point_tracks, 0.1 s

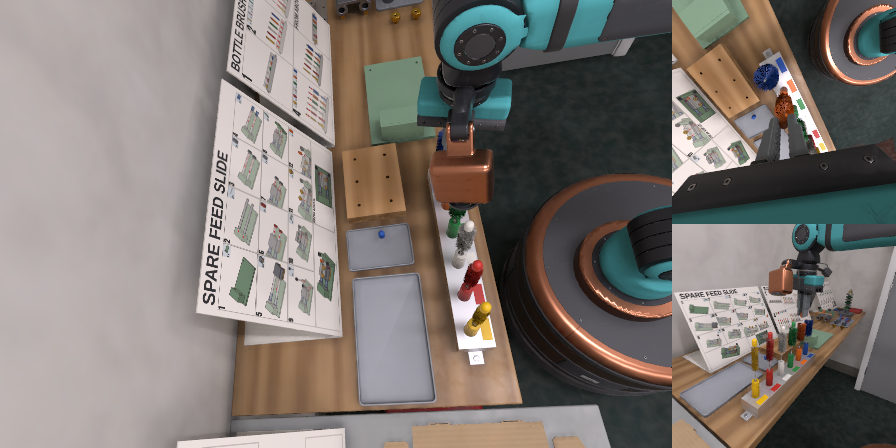R 183 -116 592, 18 43 88, 96 13 -26, 12. Camera 731, -18 -43 -89
0: (463.4, 89.1, 0.486)
1: (444.0, 146.2, 0.596)
2: (465.5, 147.8, 0.588)

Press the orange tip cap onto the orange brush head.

0: (464.0, 89.4, 0.487)
1: (448.3, 146.7, 0.595)
2: (461.8, 147.7, 0.590)
